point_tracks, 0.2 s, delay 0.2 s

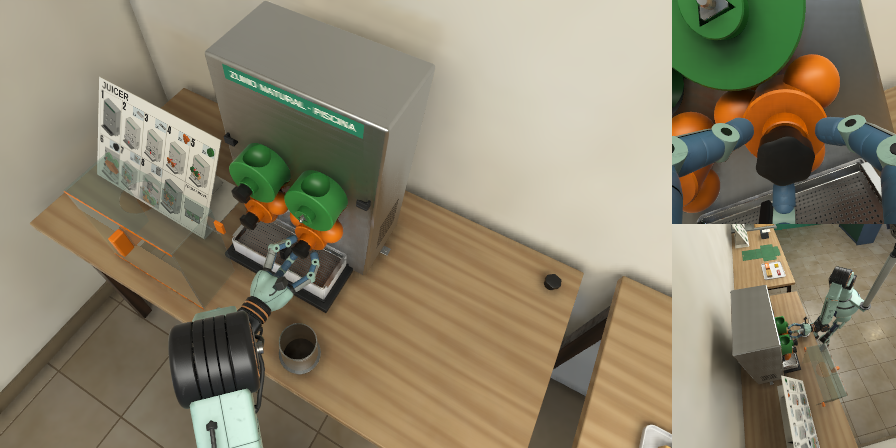R -81 61 1017, 51 -72 47, 48 69 54, 52, tips 0 -33 147, 29 17 147, -30 17 146. Base. Camera 1095, 2 -53 -84
0: (267.6, 292.3, 0.961)
1: (290.3, 239.3, 0.997)
2: (307.0, 260.5, 1.036)
3: (0.000, -0.033, 0.147)
4: (0.029, 0.017, 0.147)
5: (-0.030, 0.017, 0.146)
base: (0.000, 0.000, 0.000)

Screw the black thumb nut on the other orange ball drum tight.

0: (267.7, 292.4, 0.961)
1: (285.5, 242.2, 1.024)
2: (312.5, 258.0, 1.009)
3: (0.000, -0.034, 0.147)
4: (0.030, 0.017, 0.147)
5: (-0.030, 0.018, 0.146)
